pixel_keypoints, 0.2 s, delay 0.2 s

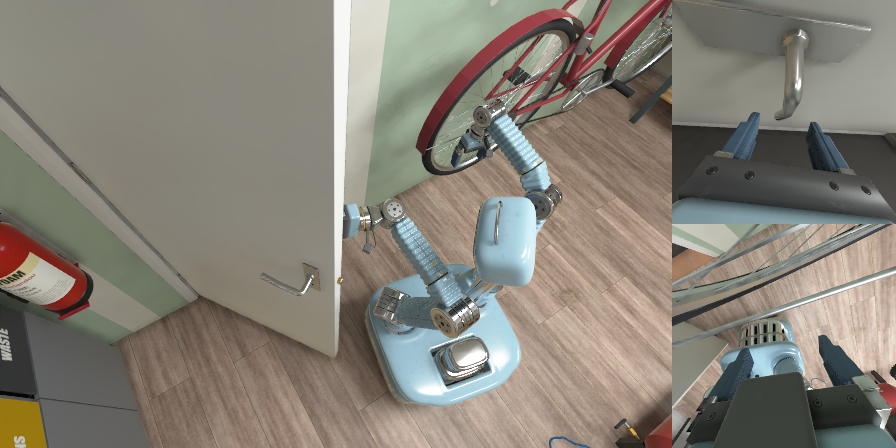R 475 -235 1348, 0 50 87, 95 -27 16, 94. L -62 9 998, -97 16 -18, 6 -58 -82, 66. Camera 1891, 0 -50 -87

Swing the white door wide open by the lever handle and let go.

R640368499 L519493499476493506476515491
